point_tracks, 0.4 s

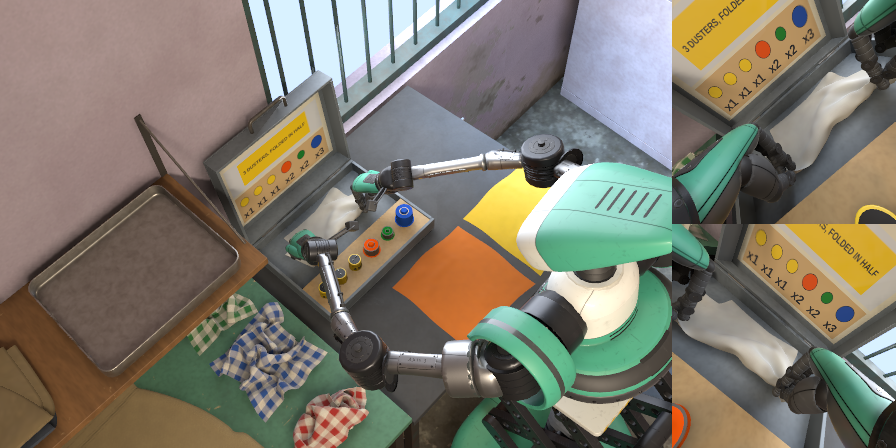R 78 -44 2079, 6 57 82, -80 -47 39, 0, tips 13 50 121, 22 43 123, 2 54 124, -10 43 56, -22 42 51. L -57 84 2020, 14 51 85, 59 64 -48, 0, tips 16 -34 123, 22 -45 124, 6 -42 123, -10 -43 56, -22 -42 51. Base. Camera 1751, -10 -55 -83
0: (363.2, 178.1, 1.981)
1: (367.9, 208.0, 2.076)
2: (361.7, 204.5, 2.083)
3: (0.013, 0.050, 0.121)
4: (0.022, 0.043, 0.123)
5: (0.002, 0.054, 0.124)
6: (-0.010, 0.043, 0.056)
7: (-0.022, 0.042, 0.051)
10: (304.6, 232.5, 1.918)
11: (314.8, 258.5, 2.015)
12: (310.3, 253.3, 2.025)
13: (0.016, -0.034, 0.123)
14: (0.022, -0.045, 0.124)
15: (0.006, -0.042, 0.123)
16: (-0.010, -0.043, 0.056)
17: (-0.022, -0.042, 0.051)
base: (0.000, 0.000, 0.000)

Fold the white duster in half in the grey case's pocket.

0: (363.9, 178.4, 1.982)
1: (368.9, 208.6, 2.075)
2: (362.7, 205.1, 2.083)
3: (0.020, 0.079, 0.103)
4: (0.017, 0.030, 0.116)
5: (0.005, 0.039, 0.116)
7: (-0.021, 0.041, 0.051)
10: (304.7, 232.5, 1.918)
11: (314.9, 258.5, 2.015)
12: (310.3, 253.3, 2.025)
13: (0.018, -0.059, 0.113)
14: (0.019, -0.034, 0.118)
15: (0.004, -0.034, 0.118)
17: (-0.021, -0.042, 0.051)
